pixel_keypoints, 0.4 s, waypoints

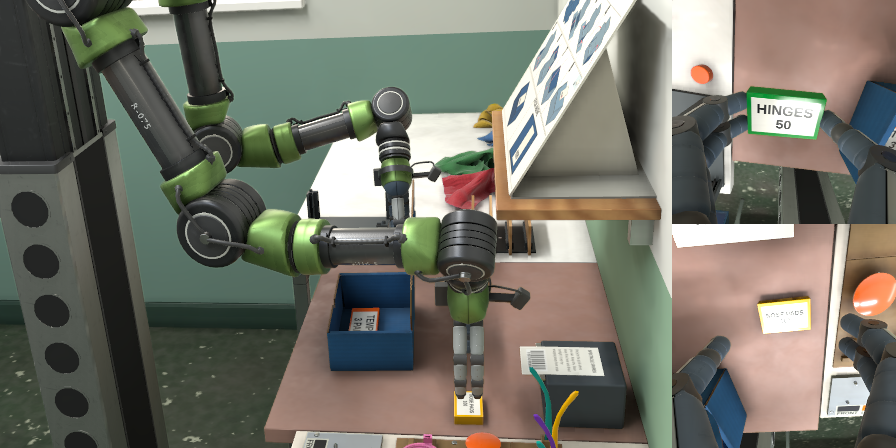R 193 206 1274, 7 92 39, -13 39 -91, 100, tips 0 -59 145, 12 58 147, -12 58 147. L 125 17 1692, 10 92 37, -6 38 -92, 61, tips 0 40 145, 12 -38 147, -12 -38 146. Base. Camera 776, -7 -92 -39

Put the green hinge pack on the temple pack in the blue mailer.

R630599500t500500500i500500500m500500500 L514455420519559426521536420t500490499i500510499m500509499 B500500500
